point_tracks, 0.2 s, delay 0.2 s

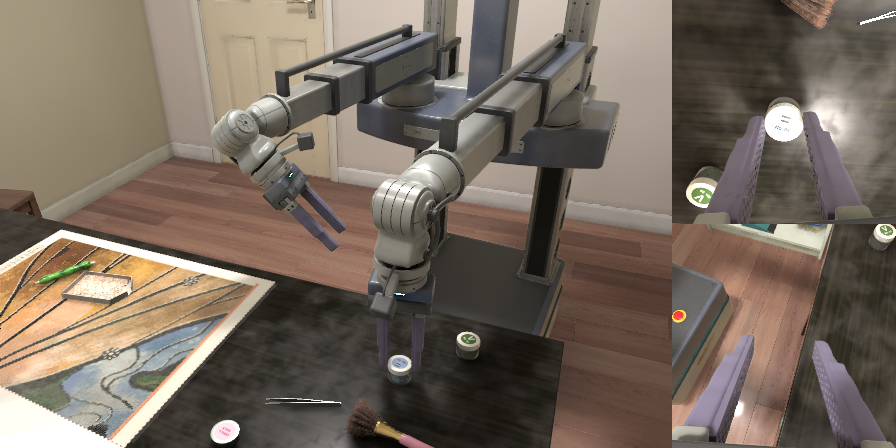R -2 18 957, 68 69 23, -21 49 -85, 50. L 89 188 774, 4 87 49, -96 -10 26, 33. Camera 1227, -4 -87 -49
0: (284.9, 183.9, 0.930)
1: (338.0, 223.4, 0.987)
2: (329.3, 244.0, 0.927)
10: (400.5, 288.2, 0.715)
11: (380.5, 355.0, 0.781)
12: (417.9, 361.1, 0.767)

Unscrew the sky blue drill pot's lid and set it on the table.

0: (284.9, 184.8, 0.931)
1: (338.0, 224.2, 0.988)
2: (329.2, 244.8, 0.928)
10: (400.4, 289.2, 0.716)
11: (391.9, 357.7, 0.778)
12: (406.1, 360.0, 0.772)
